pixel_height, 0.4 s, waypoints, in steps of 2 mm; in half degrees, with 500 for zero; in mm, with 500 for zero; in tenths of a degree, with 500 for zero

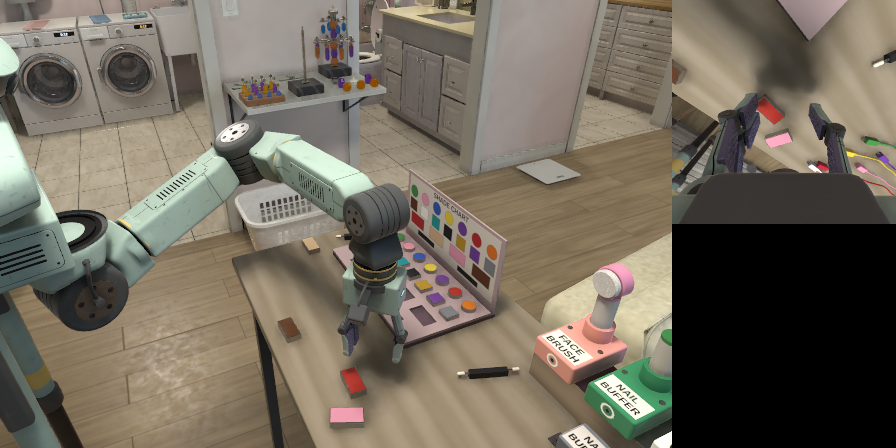R 43 579 574, 0 100 0, 93 0 -38, 64. Base. Camera 1492, -2 52 85, 100 3 0

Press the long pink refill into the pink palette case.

R351385449499468500500 B500500500
